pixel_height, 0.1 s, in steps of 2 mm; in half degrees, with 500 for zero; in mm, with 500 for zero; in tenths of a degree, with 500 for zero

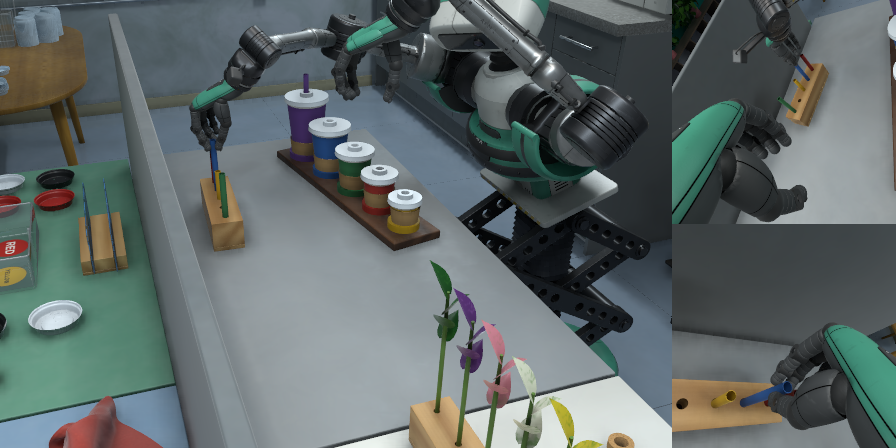R -246 553 1351, 0 100 0, -98 0 20, 5, tips 15 36 124, 21 56 125, 4 56 125, -12 52 122, -28 54 110. L 56 383 1159, 0 100 0, 90 0 -44, 44, tips 15 -17 124, 21 -76 126, 4 -76 125, -12 -77 122, -28 -79 110. Base. Camera 1495, 0 48 88, 100 0 0

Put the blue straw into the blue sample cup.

R212137477500500500495t500504499i500497499m500498499r500499500l500499500 L370091556500500500499t500501500i500500500m500500500r500500500l500500500 B500500500
